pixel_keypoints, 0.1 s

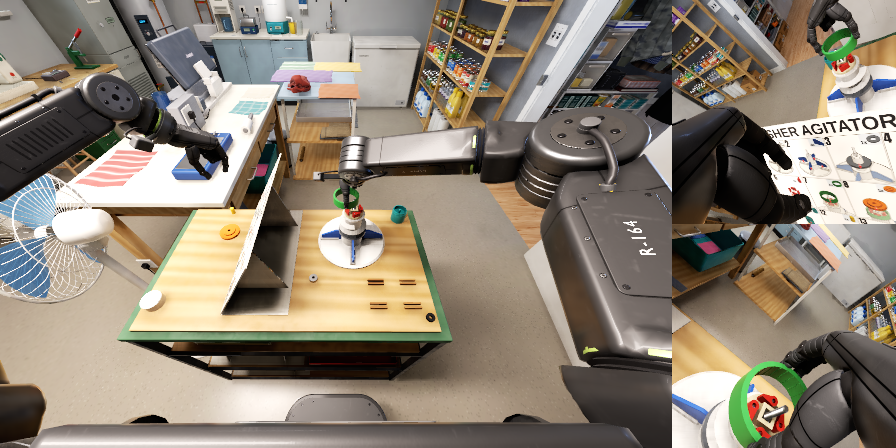R 28 -78 624, 0 67 75, 0 -75 67, 64, tips 13 2 105, 20 79 105, 5 79 105, -9 35 48, -18 35 43. L -282 -124 527, 1 65 76, -77 49 -41, 15, tips 13 -20 105, 13 -59 106, 5 -37 62, -9 -34 56, -18 -33 50. Base. Head 0 49. Camera 667, 0 -66 -75

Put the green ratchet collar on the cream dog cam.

R518409571515473573515449552t500520499i499490501m500491500r500500500l501499500 L355343500375423502386416497t500500500i500500500m500501499r500499499l500500500 B500500500 E500500
